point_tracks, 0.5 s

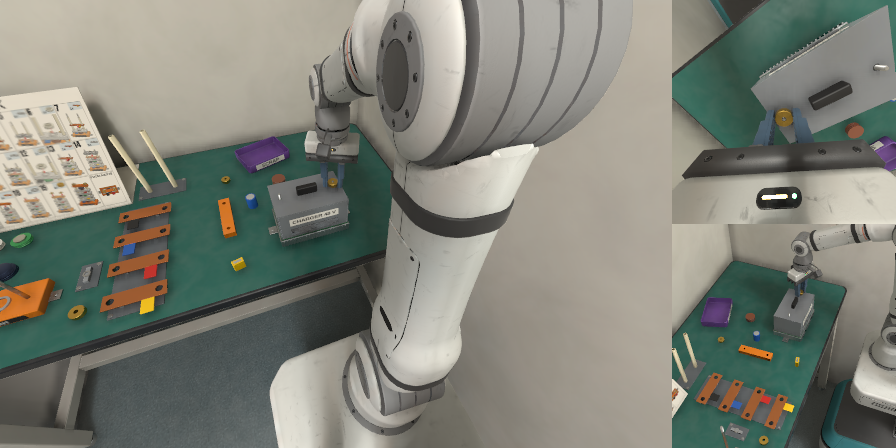R -8 -103 650, 0 64 77, -100 -7 5, 24. Camera 554, 0 -64 -77
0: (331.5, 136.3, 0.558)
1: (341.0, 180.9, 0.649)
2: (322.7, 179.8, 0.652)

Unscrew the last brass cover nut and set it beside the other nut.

0: (331.3, 135.5, 0.558)
1: (333.5, 177.0, 0.657)
2: (329.7, 182.0, 0.645)
